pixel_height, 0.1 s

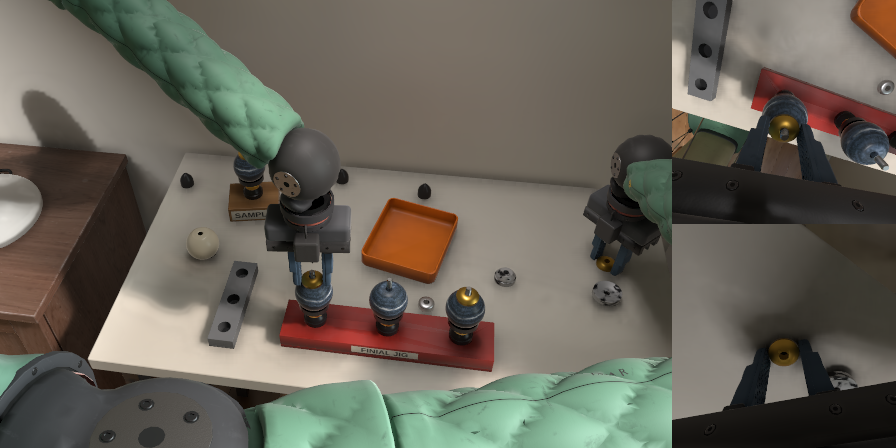R 432 900 788, 0 100 0, 57 0 -82, 32. L -52 775 658, 0 100 0, 100 0 -5, 31. Base. Camera 913, -2 71 70, 100 2 0

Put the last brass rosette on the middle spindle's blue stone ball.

R607259013500500500488 L311274138500500500490
